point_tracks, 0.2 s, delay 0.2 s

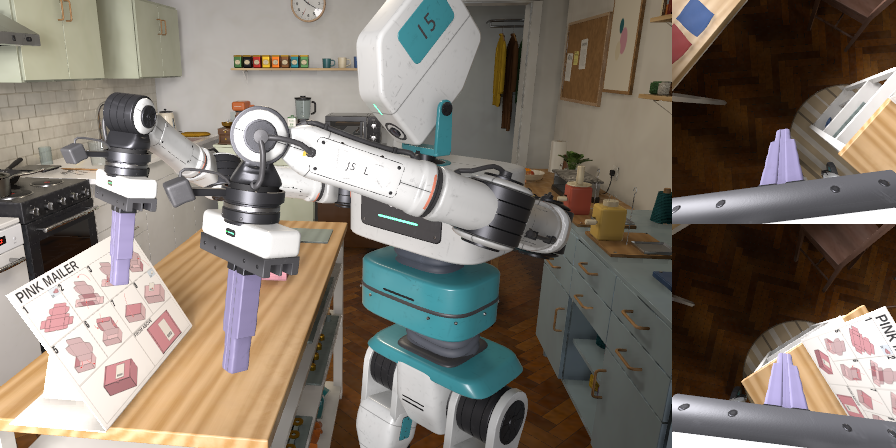R -348 85 864, -13 98 16, -68 -20 71, 0. L -116 157 622, -13 98 16, -67 -21 71, 0. Base. Camera 640, 0 -96 -28
0: (123.4, 202.1, 0.845)
1: (121.2, 277.3, 0.857)
2: (116.2, 273.9, 0.871)
10: (245.5, 258.3, 0.602)
11: (230.4, 355.2, 0.629)
12: (239.8, 361.8, 0.615)
base: (0.000, 0.000, 0.000)

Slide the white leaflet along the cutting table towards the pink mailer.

0: (124.3, 201.9, 0.843)
1: (121.8, 277.2, 0.855)
2: (116.9, 273.8, 0.869)
10: (247.3, 258.0, 0.601)
11: (232.3, 355.1, 0.628)
12: (241.8, 361.7, 0.614)
base: (-0.004, 0.000, -0.063)
